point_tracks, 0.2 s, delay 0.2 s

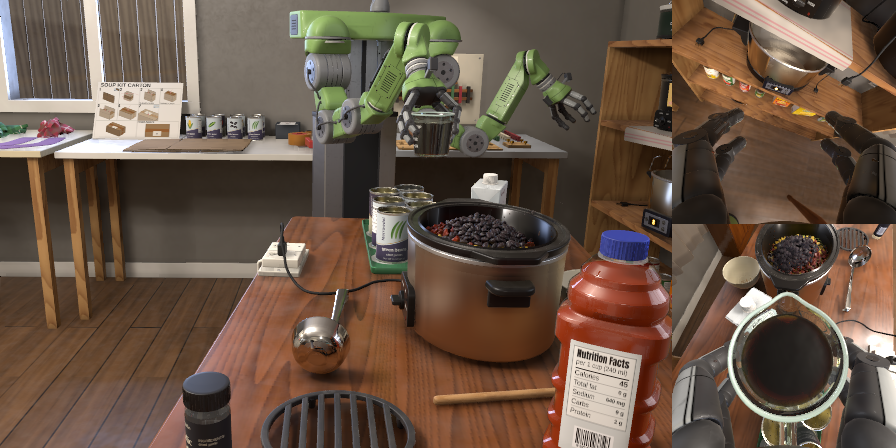R 208 -192 1338, 13 90 -40, -98 5 -22, 70, tips 18 -41 146, 18 45 147, -18 46 147, -18 -40 146. L 801 -346 2073, 70 71 11, 24 -9 -97, 91, tips 18 54 146, 18 -53 147, -18 -54 147, -18 54 146. Base. Camera 444, 1 -96 -26
0: (421.9, 86.7, 1.387)
1: (452.4, 132.5, 1.348)
2: (412.5, 133.2, 1.328)
3: (0.018, -0.041, 0.146)
4: (0.018, 0.045, 0.147)
5: (-0.018, 0.046, 0.147)
6: (-0.018, -0.040, 0.146)
10: (553.9, 91.5, 2.061)
11: (588.5, 113.7, 2.020)
12: (567.9, 122.3, 2.127)
13: (0.018, 0.054, 0.146)
14: (0.018, -0.053, 0.147)
15: (-0.018, -0.054, 0.147)
16: (-0.018, 0.054, 0.146)
base: (0.000, 0.000, 0.000)

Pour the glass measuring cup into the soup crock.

0: (421.8, 86.3, 1.387)
1: (448.9, 132.2, 1.346)
2: (415.7, 132.8, 1.330)
3: (0.018, -0.026, 0.144)
4: (0.018, 0.020, 0.144)
5: (-0.018, 0.022, 0.144)
6: (-0.018, -0.016, 0.142)
10: (553.8, 91.5, 2.060)
11: (588.5, 113.6, 2.019)
12: (567.9, 122.2, 2.126)
base: (-0.020, -0.080, 0.066)
